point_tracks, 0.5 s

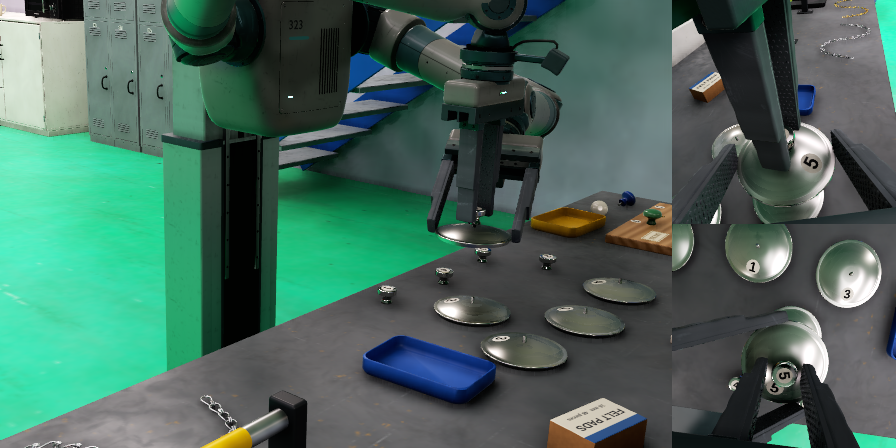R 179 -19 1098, -4 96 27, -61 19 -77, 35. L 179 1 1105, -30 69 -66, -95 -12 30, 97. Camera 413, 4 -96 -27
0: (482.4, 114.9, 1.065)
1: (484.5, 204.2, 1.119)
2: (463.7, 211.7, 1.077)
10: (490.2, 164.0, 1.184)
11: (429.2, 218.7, 1.123)
12: (519.4, 229.5, 1.087)

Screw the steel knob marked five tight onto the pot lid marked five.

0: (482.3, 114.8, 1.065)
1: (484.6, 204.0, 1.119)
2: (463.5, 211.6, 1.077)
10: (490.2, 163.9, 1.184)
11: (432.8, 218.9, 1.122)
12: (515.5, 228.8, 1.089)
